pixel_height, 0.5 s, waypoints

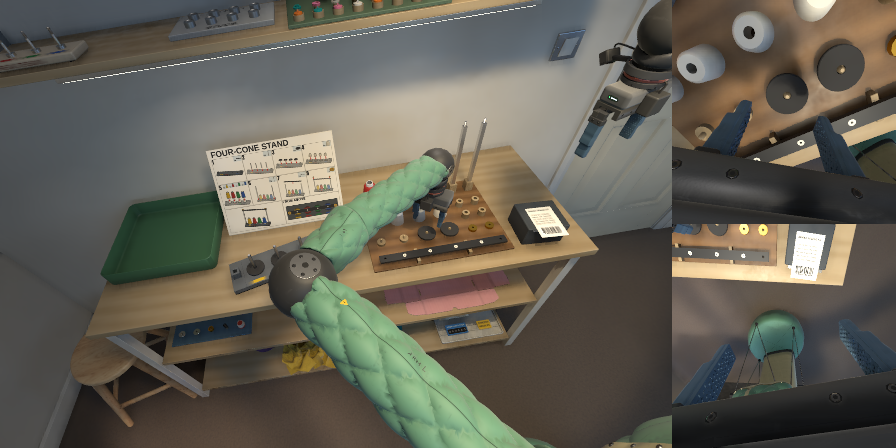R 499 431 553, 0 100 0, 92 0 40, 110. L 204 762 669, 0 100 0, 84 0 -54, 67. Base. Camera 855, -8 75 66, 99 11 0

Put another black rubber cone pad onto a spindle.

R604140424500500500500 L429218092500500500500 B500500500
